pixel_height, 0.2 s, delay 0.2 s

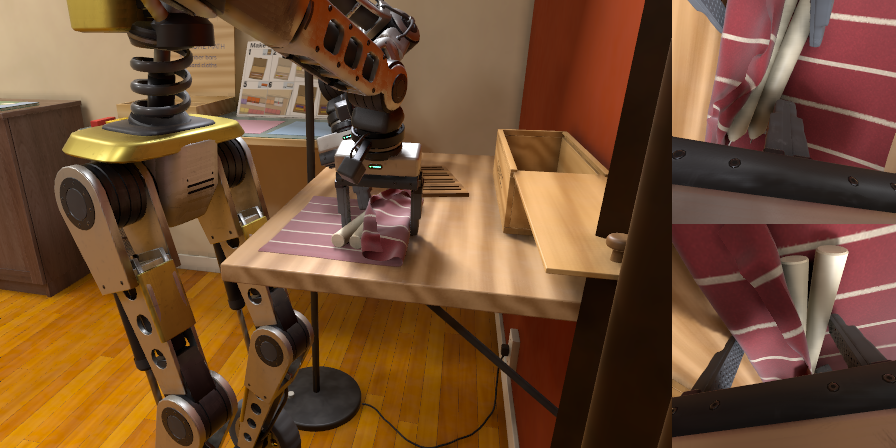R 63 253 679, 6 97 25, -97 0 24, 90. L 47 250 768, 19 88 -43, -92 31 23, 0. Base. Camera 271, 0 35 94, 100 1 0

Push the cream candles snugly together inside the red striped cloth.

R381222018500500500494 L364201020 B500500500
